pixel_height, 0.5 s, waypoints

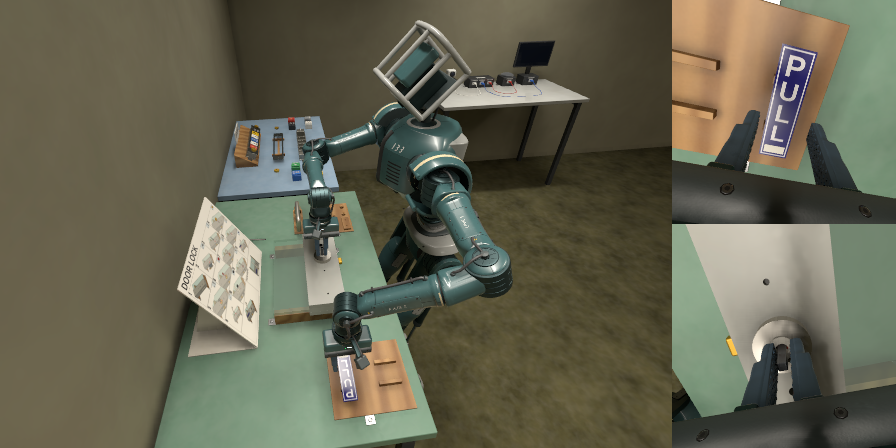R -58 773 902, -1 100 -1, -99 -1 -13, 14. L 15 820 519, 0 100 1, -99 0 -14, 47. Base. Camera 887, -1 59 81, 100 1 0

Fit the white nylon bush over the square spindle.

R320239158 L346363068 B500500500
